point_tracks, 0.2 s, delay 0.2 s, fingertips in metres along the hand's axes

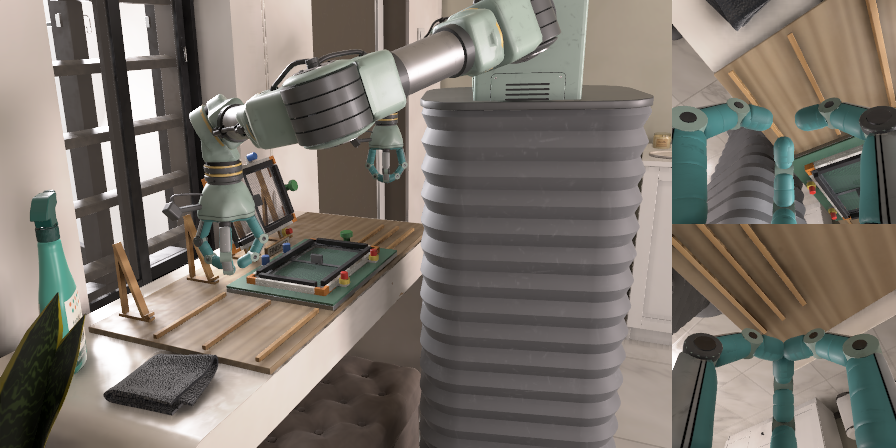R 130 -107 1629, 3 96 28, 8 -28 96, 0, tips 0 -8 132, 6 4 133, -7 3 132. L -172 75 1039, 3 96 28, -90 -10 43, 22, tips 0 19 133, 16 -10 133, -17 -10 133. Base. Camera 504, -3 -96 -28
0: (384.9, 134.9, 1.595)
1: (385.2, 182.2, 1.619)
2: (385.2, 180.5, 1.638)
3 thumb: (0.000, -0.008, 0.132)
4 index: (0.006, 0.004, 0.133)
5 middle: (-0.007, 0.003, 0.132)
10: (224.7, 197.7, 1.005)
11: (219.9, 266.8, 1.048)
12: (241.2, 270.1, 1.030)
13 thumb: (0.000, 0.019, 0.133)
14 index: (0.016, -0.010, 0.133)
15 middle: (-0.017, -0.010, 0.133)
base: (0.000, 0.000, 0.000)

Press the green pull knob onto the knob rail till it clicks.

0: (384.7, 134.7, 1.597)
1: (385.1, 181.9, 1.621)
2: (385.2, 180.2, 1.640)
3 thumb: (0.000, -0.007, 0.131)
4 index: (0.004, 0.003, 0.131)
5 middle: (-0.004, 0.002, 0.131)
10: (224.3, 198.0, 1.005)
11: (219.5, 267.0, 1.048)
12: (240.8, 270.4, 1.030)
14 index: (0.017, -0.010, 0.133)
